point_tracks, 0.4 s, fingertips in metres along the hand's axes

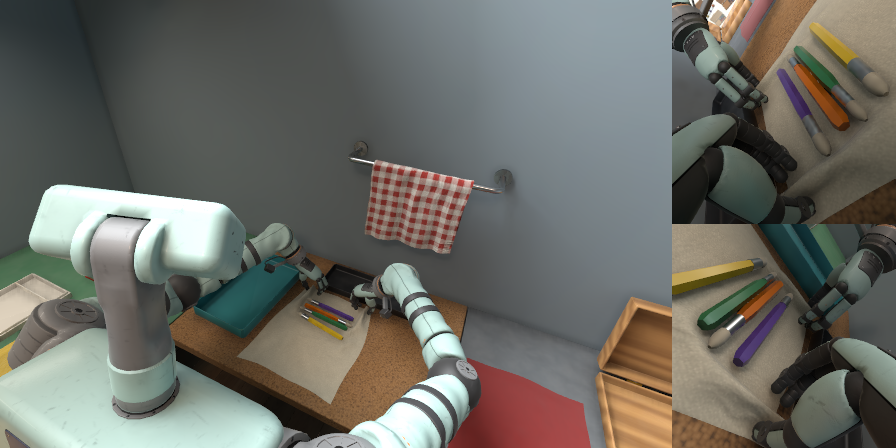R 77 243 995, 3 76 65, -84 -34 43, 26, tips 13 19 105, 18 59 106, 4 56 105. L -68 199 1052, 3 76 65, -93 -21 29, 25, tips 13 -20 105, 17 -58 106, 4 -56 105. Base. Camera 1559, 4 -84 -55
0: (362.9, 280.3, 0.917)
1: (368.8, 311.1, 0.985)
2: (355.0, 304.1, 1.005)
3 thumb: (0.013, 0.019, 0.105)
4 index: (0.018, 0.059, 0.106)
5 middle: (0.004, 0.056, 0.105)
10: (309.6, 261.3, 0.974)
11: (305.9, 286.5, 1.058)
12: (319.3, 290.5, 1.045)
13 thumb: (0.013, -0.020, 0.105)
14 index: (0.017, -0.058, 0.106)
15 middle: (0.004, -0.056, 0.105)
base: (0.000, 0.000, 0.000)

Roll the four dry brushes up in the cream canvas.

0: (361.4, 279.9, 0.920)
1: (365.1, 309.5, 0.991)
2: (356.0, 304.9, 1.004)
3 thumb: (0.013, 0.027, 0.105)
4 index: (0.018, 0.049, 0.106)
5 middle: (0.004, 0.048, 0.105)
10: (311.2, 262.3, 0.975)
11: (309.6, 287.9, 1.057)
12: (318.3, 290.5, 1.049)
13 thumb: (0.013, -0.028, 0.105)
14 index: (0.018, -0.048, 0.105)
15 middle: (0.004, -0.048, 0.105)
